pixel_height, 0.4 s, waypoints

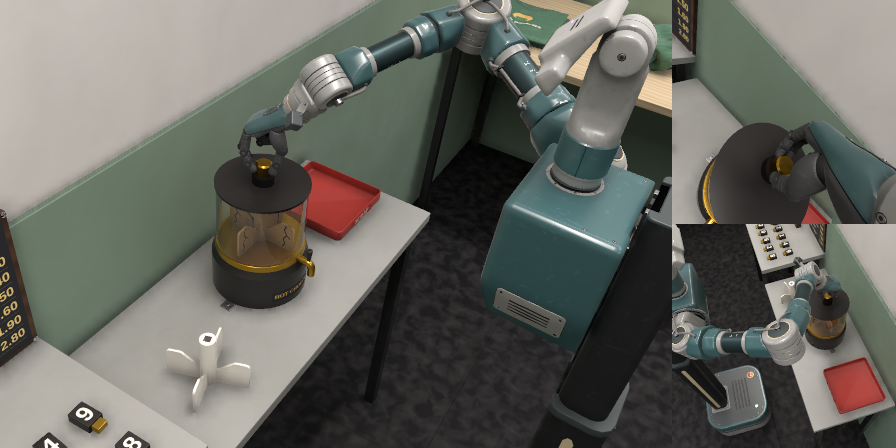R -59 761 1076, 2 100 0, -95 2 31, 21, tips 17 29 124, 24 64 124, 7 67 125, -10 41 57, -22 41 52. Base. Camera 1054, 6 64 77, 99 -10 0

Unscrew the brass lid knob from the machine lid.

R263165293499468501502t500499500i500501500m500501500r501500500l500499500 B500500500
